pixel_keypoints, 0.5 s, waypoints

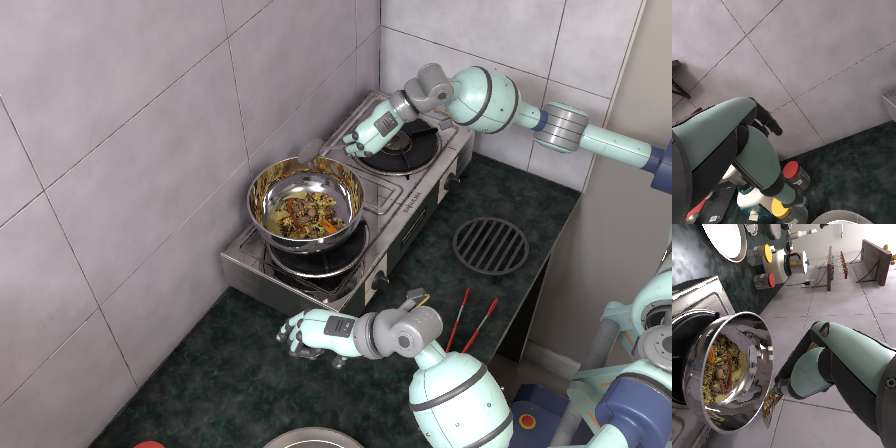R 27 -148 1481, -58 19 79, -54 64 -55, 0, tips 13 39 125, 18 47 124, 6 45 63, -10 43 56. L -41 197 1158, -32 54 78, 90 43 7, 57, tips 15 3 124, 15 -96 126, 6 -44 74, -10 -40 66. Camera 1382, -3 -66 -75

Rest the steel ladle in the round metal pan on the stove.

R539424497505440499499452497t503519494i502486494m500500500r500500499 L497634500494698500452670500t500500500i500500500m500500500r500500500
